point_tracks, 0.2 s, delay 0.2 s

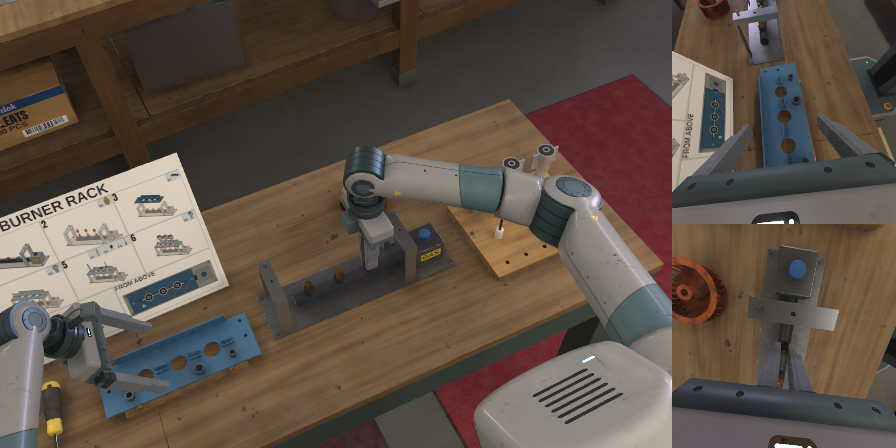R 66 70 1341, 6 62 78, 41 70 -58, 13. L -337 241 1216, 57 31 76, 40 70 -59, 120. Base. Camera 1162, -6 -62 -78
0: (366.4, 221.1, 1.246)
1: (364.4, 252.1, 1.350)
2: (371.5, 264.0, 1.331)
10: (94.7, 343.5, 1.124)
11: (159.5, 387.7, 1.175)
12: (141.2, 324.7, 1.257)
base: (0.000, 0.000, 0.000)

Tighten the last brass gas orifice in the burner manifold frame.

0: (366.6, 221.2, 1.247)
1: (363.5, 250.5, 1.354)
2: (373.1, 266.0, 1.329)
10: (94.9, 343.4, 1.124)
11: (159.7, 387.6, 1.175)
12: (141.3, 324.6, 1.257)
